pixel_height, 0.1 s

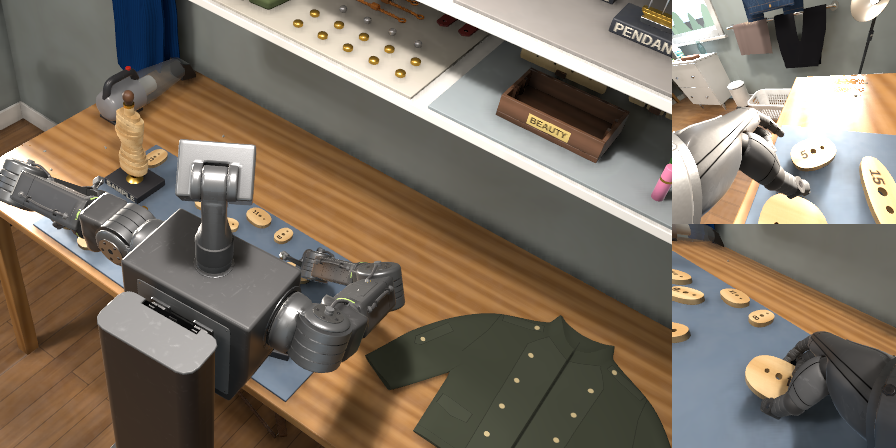R 74 1576 1425, -38 91 15, 36 0 93, 36, tips 14 5 104, 13 72 105, 5 37 62, -9 34 55, -18 33 50. L -525 1530 1517, 1 86 50, 100 0 -2, 45, tips 13 1 105, 13 -78 105, 5 -36 62, -8 -34 55, -18 -33 50. Base. Camera 1596, 8 70 71, 99 -11 0

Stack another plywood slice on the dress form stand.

R295271018500500500482t500526496i502476496m501500496r500500497l501501497 L069216066500500500501t500500500i500500500m500500499r500500500l500500500
